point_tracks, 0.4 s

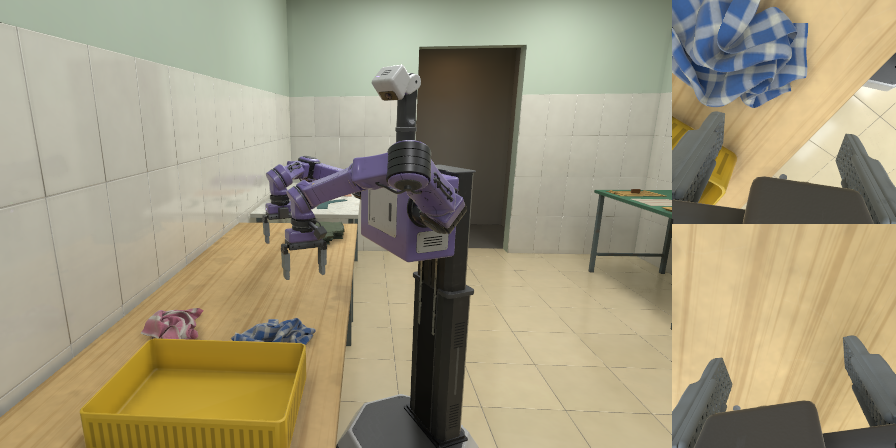R -189 48 1499, 1 97 24, -92 10 -37, 92. L -87 133 1194, 0 97 23, 92 -9 38, 92. Base. Camera 616, -1 -97 -24
0: (279.4, 203.0, 1.471)
1: (296.2, 235.2, 1.520)
2: (264.9, 238.7, 1.479)
10: (302.8, 228.9, 1.166)
11: (322.4, 268.3, 1.215)
12: (284.0, 273.6, 1.173)
base: (0.000, 0.000, 0.000)

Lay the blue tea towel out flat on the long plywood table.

0: (279.3, 203.0, 1.469)
1: (296.2, 235.1, 1.518)
2: (264.8, 238.7, 1.476)
10: (303.3, 229.3, 1.165)
11: (322.9, 268.7, 1.214)
12: (284.4, 274.0, 1.171)
base: (0.000, 0.000, -0.022)
